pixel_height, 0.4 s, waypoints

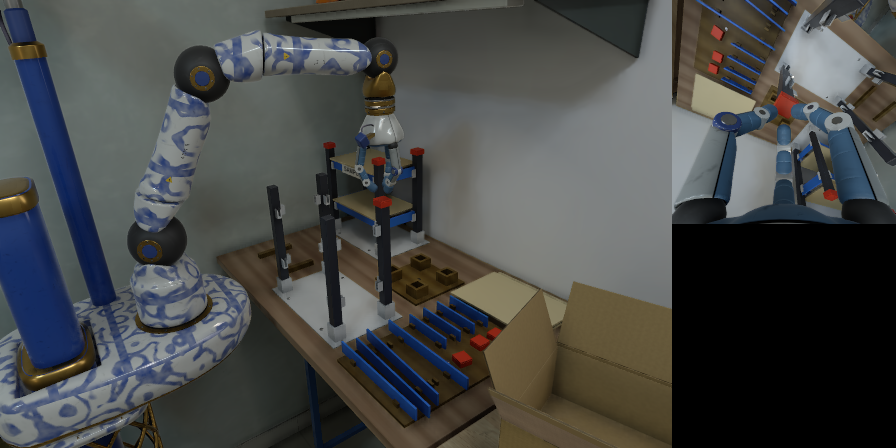R 75 325 948, 0 100 -1, -53 0 85, 20, tips 0 -17 147, 16 9 147, -16 9 147. Base. Camera 649, -3 40 92, 100 7 0

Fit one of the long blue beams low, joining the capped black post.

R381184323500500500499t500499500i499500500m501500500 B496493500
